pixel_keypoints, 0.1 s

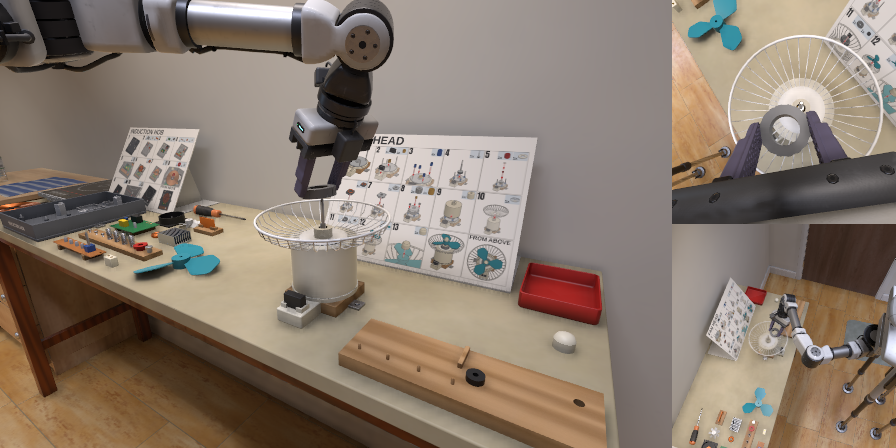R -28 -61 564, -27 69 67, 81 -21 54, 51. Base. Camera 1140, -3 -95 -32

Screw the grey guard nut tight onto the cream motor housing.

R517335519477443509506434508 B500500500
